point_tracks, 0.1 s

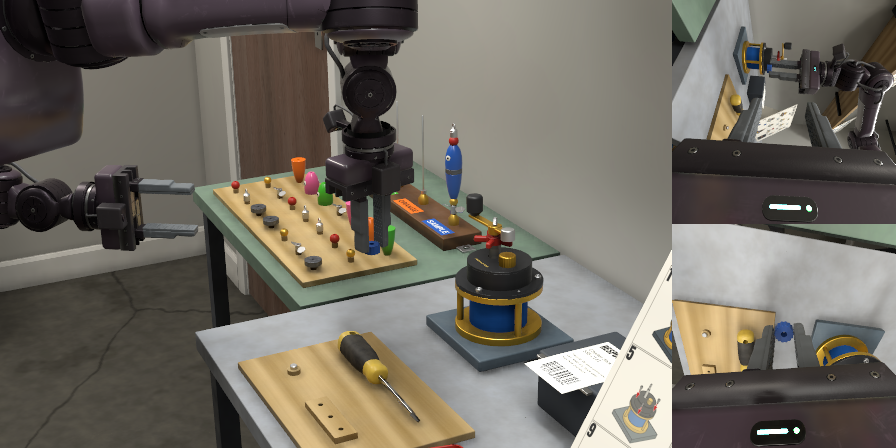R 47 21 1485, 3 93 37, 81 -24 53, 21. L -206 -19 1540, 98 4 -19, -4 -93 -36, 50. Base. Camera 693, -4 -93 -36
0: (368.5, 152.5, 1.440)
1: (358.0, 242.5, 1.474)
2: (382.7, 234.8, 1.496)
10: (103.1, 206.0, 1.563)
11: (183.2, 185.0, 1.527)
12: (187.4, 232.5, 1.553)
base: (0.000, 0.000, 0.000)

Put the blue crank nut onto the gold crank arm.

0: (396.4, 124.1, 1.421)
1: (391.6, 214.2, 1.459)
2: (403.8, 210.5, 1.470)
10: (103.0, 205.9, 1.563)
11: (183.0, 184.9, 1.527)
12: (187.3, 232.3, 1.553)
